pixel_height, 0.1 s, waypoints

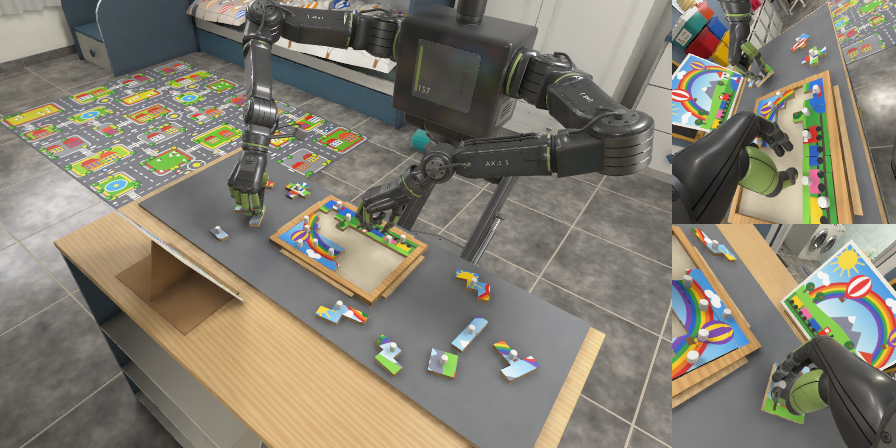R -171 676 844, 1 100 0, -24 0 -97, 5, tips 15 35 125, 24 54 125, 6 56 125, -10 40 63, -22 39 58. L 113 661 775, -1 100 0, 97 1 -23, 22, tips 15 -28 124, 24 -66 126, 6 -66 125, -10 -40 66, -21 -39 59. Base. Camera 732, 2 65 76, 100 -3 0

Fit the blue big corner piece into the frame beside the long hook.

R257204071500500501495t500503500i500499500m500498500r500500501l500500500 L386232071500501500501t500500500i500500500m500500500r500500499l500500500 B500500500
